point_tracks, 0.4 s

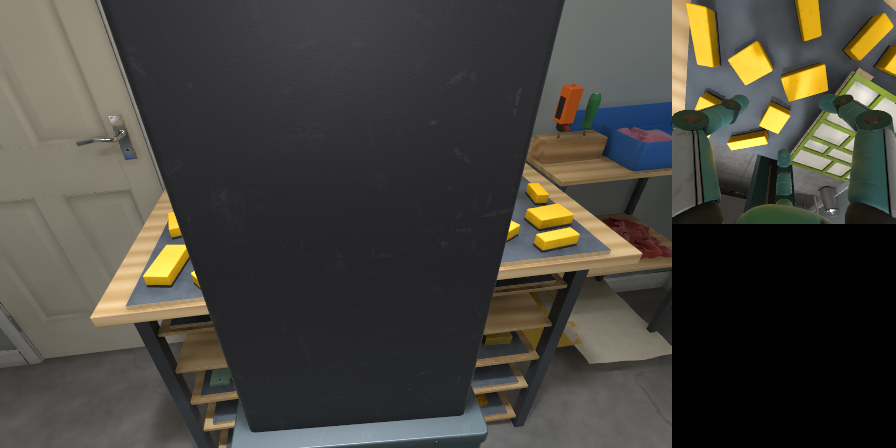R -245 -107 854, 7 83 55, 100 -8 0, 92, tips 0 -54 153, 47 27 153, -47 27 152. Base. Camera 1404, -5 -83 -55
0: (215.5, 125.2, 0.788)
1: (203.8, 178.2, 0.854)
2: (252.4, 174.5, 0.854)
3: (0.000, -0.054, 0.153)
4: (0.047, 0.027, 0.153)
5: (-0.047, 0.027, 0.152)
base: (0.000, 0.000, 0.000)

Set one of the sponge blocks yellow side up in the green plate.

0: (189.6, 150.2, 0.832)
1: (180.5, 197.5, 0.902)
2: (226.0, 195.8, 0.897)
4: (0.048, 0.028, 0.153)
5: (-0.048, 0.028, 0.153)
